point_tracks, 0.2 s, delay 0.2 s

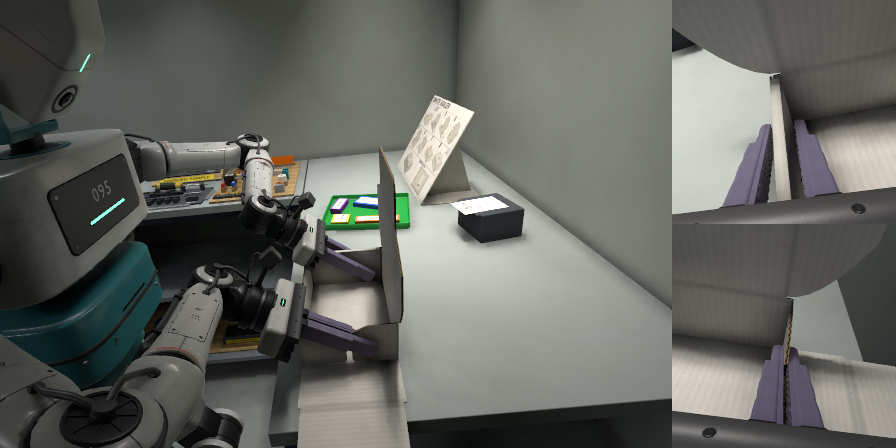R 51 191 608, 92 36 16, 0 42 -91, 3. L 67 99 827, 85 45 26, 0 49 -87, 24. Base. Camera 467, -10 -90 -42
0: (296.1, 320.3, 0.588)
1: (366.9, 339.7, 0.618)
2: (367.9, 349.8, 0.597)
10: (317.8, 244.4, 0.796)
11: (367.0, 275.1, 0.808)
12: (365.6, 263.1, 0.846)
base: (0.000, 0.000, 0.000)

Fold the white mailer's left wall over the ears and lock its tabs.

0: (296.3, 320.8, 0.588)
1: (367.0, 340.4, 0.618)
2: (368.0, 349.4, 0.600)
10: (318.5, 247.2, 0.801)
11: (368.5, 276.8, 0.808)
12: (366.8, 265.6, 0.848)
